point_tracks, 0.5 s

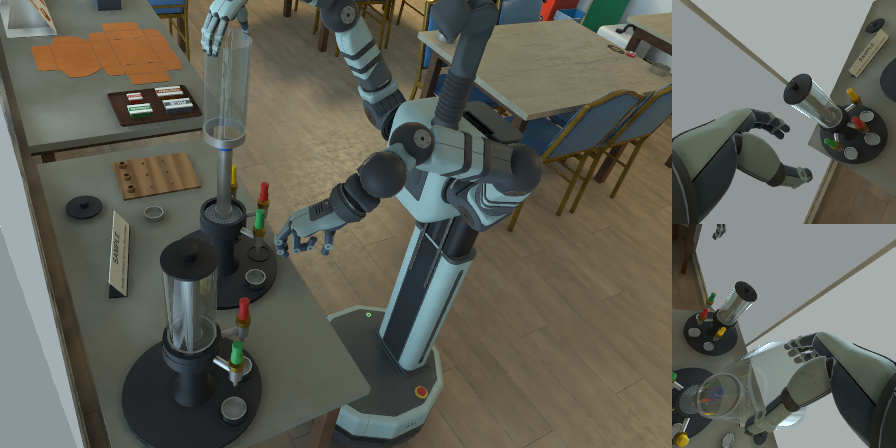R -222 -373 1134, -15 73 66, -51 52 -69, 81, tips 11 -19 99, 18 90 103, 4 89 106, -10 86 104. L -52 43 924, -15 73 67, 98 3 19, 55, tips 13 -5 104, 20 -73 105, 6 -73 106, -8 -34 55. Base. Camera 1939, 16 -73 -66
0: (229.9, -15.3, 1.055)
1: (243.6, 36.9, 1.169)
2: (212.3, 50.9, 1.100)
3: (0.011, -0.019, 0.099)
4: (0.018, 0.090, 0.103)
5: (0.004, 0.089, 0.106)
6: (-0.010, 0.086, 0.104)
10: (312.9, 194.4, 0.844)
11: (326.0, 248.7, 0.932)
12: (282.2, 247.9, 0.917)
13: (0.013, -0.005, 0.104)
14: (0.020, -0.073, 0.105)
15: (0.006, -0.073, 0.106)
16: (-0.008, -0.034, 0.055)
base: (0.000, 0.000, 0.000)

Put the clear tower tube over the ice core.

0: (230.2, 8.5, 1.081)
1: (243.5, 56.8, 1.196)
2: (213.3, 72.2, 1.127)
3: (0.008, -0.002, 0.103)
4: (0.016, 0.069, 0.108)
5: (0.005, 0.076, 0.107)
6: (-0.008, 0.079, 0.105)
10: (312.9, 194.3, 0.844)
11: (326.2, 248.6, 0.932)
12: (282.1, 247.8, 0.917)
